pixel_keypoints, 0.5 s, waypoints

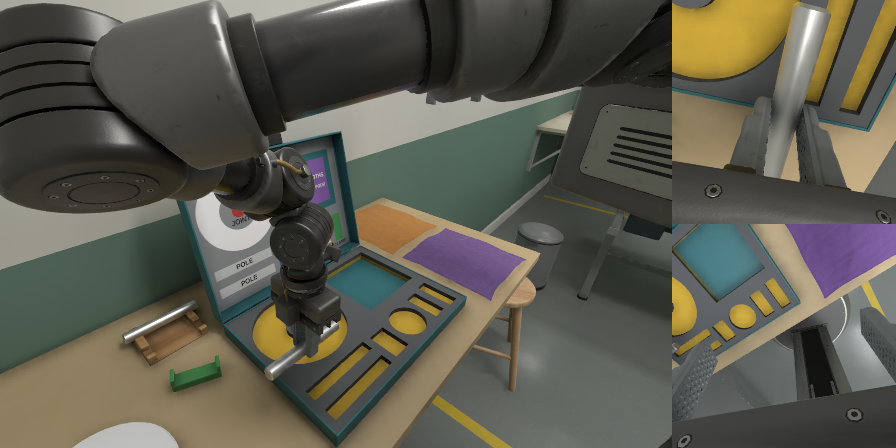R 244 -262 690, -2 88 47, 90 -19 39, 110. L -51 198 558, -3 88 47, 73 34 -60, 21. Base. Camera 546, 2 -88 -47

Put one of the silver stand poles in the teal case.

R628209500 L529628516532719517516701511
